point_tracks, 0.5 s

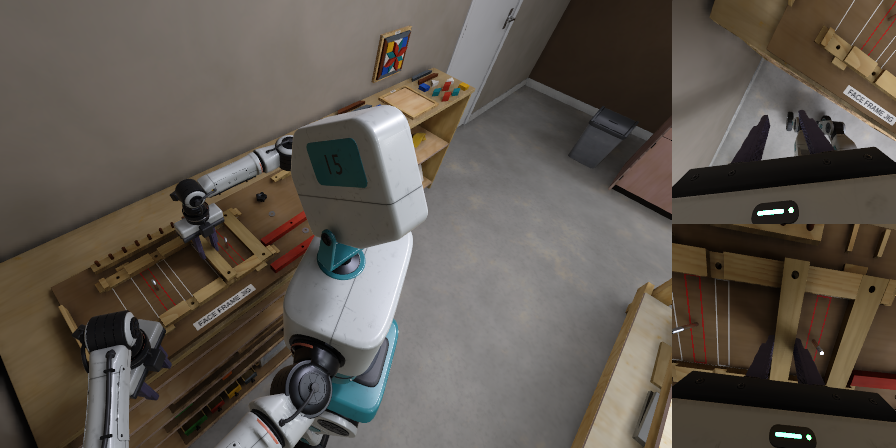R -408 87 1088, -10 64 76, 70 -49 51, 34. L -390 341 745, -11 64 76, 10 -75 65, 55. Base. Camera 984, 11 -64 -76
0: (200.3, 226.2, 0.997)
1: (200.0, 254.6, 1.074)
2: (215.2, 245.5, 1.102)
10: (139.3, 360.1, 0.654)
11: (164.5, 361.2, 0.769)
12: (149.5, 396.9, 0.721)
base: (0.000, 0.000, 0.000)

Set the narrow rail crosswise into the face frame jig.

0: (199.1, 226.9, 1.004)
1: (205.4, 252.2, 1.091)
2: (210.9, 248.8, 1.100)
10: (139.3, 360.2, 0.654)
11: (164.5, 361.3, 0.769)
12: (149.5, 397.0, 0.721)
